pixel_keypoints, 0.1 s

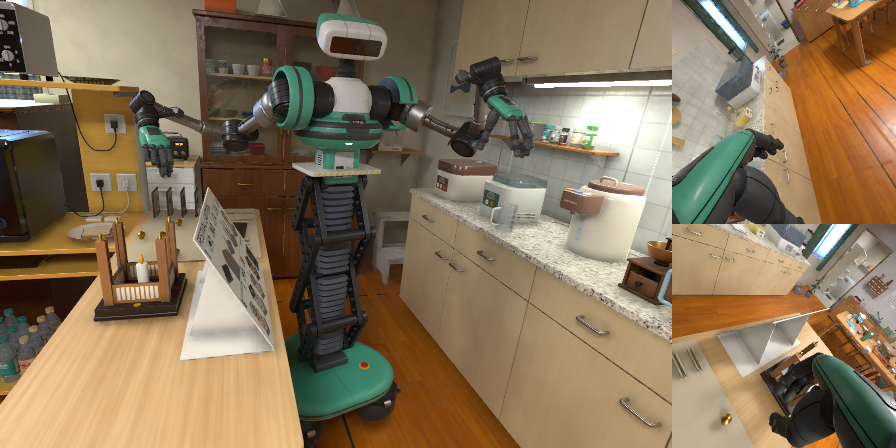R -523 -158 1143, -5 95 31, 64 27 -72, 20, tips 15 29 124, 24 64 126, 6 64 125, -10 40 66, -21 39 59. L 423 -194 974, -6 95 32, -47 -31 83, 96, tips 15 12 123, 21 -106 124, 4 -106 125, -13 -107 122, -28 -104 102. Base. Camera 1367, 6 -95 -32

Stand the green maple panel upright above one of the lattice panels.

R324358530328415527329418531t500501500i500499500m500500500r500500500l500500500 L671314500 B500500500
